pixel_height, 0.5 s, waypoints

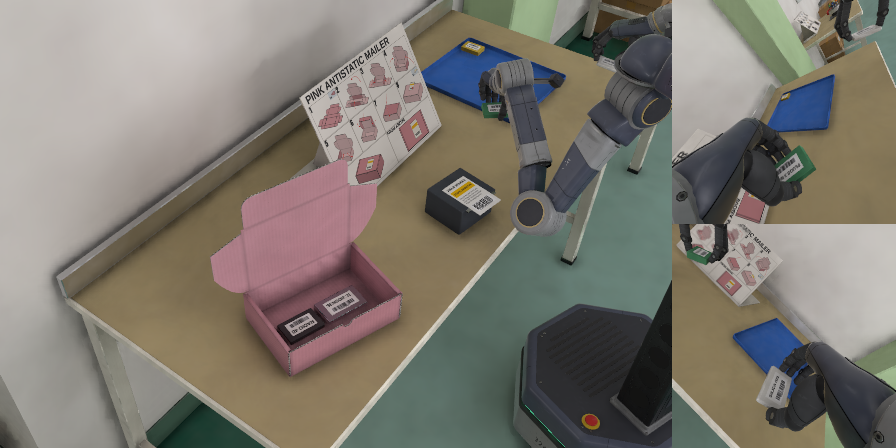R 726 1069 1734, -19 98 7, -90 -21 38, 55, tips 15 8 124, 21 78 126, 4 78 125, -12 71 122, -28 73 109. L 406 1068 1529, 1 98 20, -4 20 -98, 35, tips 15 -11 125, 21 -62 126, 4 -60 126, -12 -59 122, -27 -57 110. Base. Camera 1241, 0 69 72, 100 -1 0

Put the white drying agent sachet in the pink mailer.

R608059173500500500485t501519498i500490499m499492499l500500500 L499104173500500500485t500478497i500511497m501505498r500503499l500500500 B415616502
